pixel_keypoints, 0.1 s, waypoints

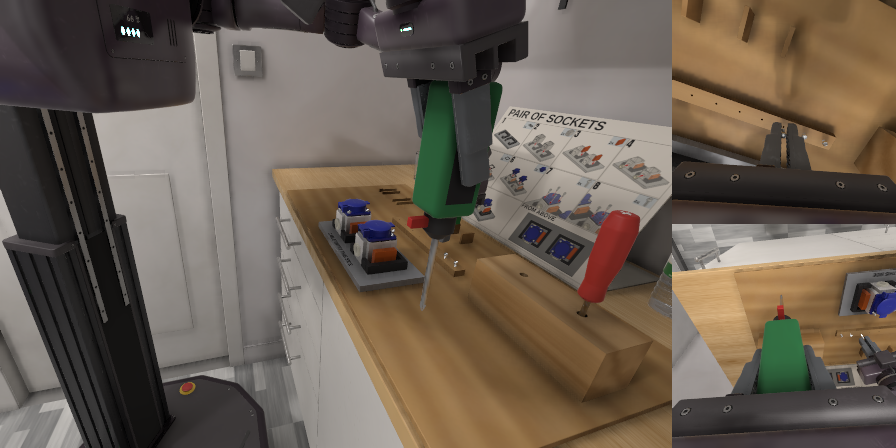R 100 -54 283, 28 83 49, -30 -40 86, 42. L 198 18 626, -5 91 41, 55 36 -75, 6. Base. Camera 317, 5 -91 -41

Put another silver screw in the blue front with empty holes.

R596157500635413516599392486 L612399481604498485594493477 B500500500
